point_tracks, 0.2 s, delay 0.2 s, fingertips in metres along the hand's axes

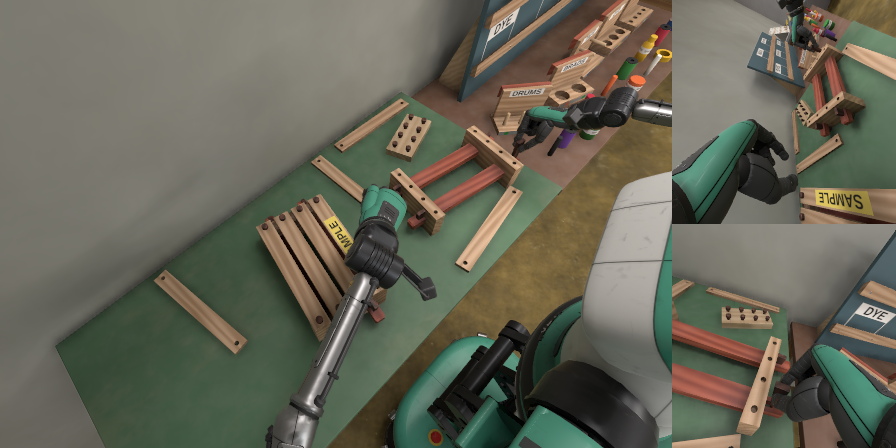R 470 -204 935, -24 57 79, -43 -79 44, 0, tips 16 35 125, 16 55 126, 6 45 65, -10 42 58, -21 41 52. L 72 -12 704, -25 6 97, -56 81 -20, 12, tips 15 -28 125, 15 -66 125, 6 -43 74, -10 -40 66, -22 -39 60. Base. Camera 828, -6 -52 -85
0: (551.5, 104.4, 0.840)
1: (521.2, 145.9, 0.930)
2: (516.1, 140.5, 0.939)
3 thumb: (0.016, 0.035, 0.125)
4 index: (0.016, 0.055, 0.126)
5 middle: (0.006, 0.045, 0.065)
6 ring: (-0.010, 0.042, 0.058)
7 little: (-0.021, 0.041, 0.052)
10: (398.8, 210.7, 0.588)
11: (368.1, 223.2, 0.701)
12: (376.9, 210.0, 0.707)
13 thumb: (0.015, -0.028, 0.125)
14 index: (0.015, -0.066, 0.125)
15 middle: (0.006, -0.043, 0.074)
16 ring: (-0.010, -0.040, 0.066)
17 little: (-0.022, -0.039, 0.060)
base: (0.000, 0.000, 0.000)

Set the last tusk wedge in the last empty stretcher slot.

0: (550.8, 105.2, 0.855)
1: (519.6, 147.6, 0.937)
2: (514.1, 142.5, 0.946)
3 thumb: (0.016, 0.050, 0.120)
4 index: (0.019, 0.041, 0.121)
5 middle: (0.006, 0.045, 0.063)
6 ring: (-0.010, 0.043, 0.056)
7 little: (-0.021, 0.041, 0.051)
10: (398.7, 210.7, 0.589)
11: (368.1, 223.1, 0.701)
12: (376.8, 210.0, 0.708)
13 thumb: (0.015, -0.028, 0.124)
16 ring: (-0.010, -0.040, 0.067)
17 little: (-0.021, -0.039, 0.060)
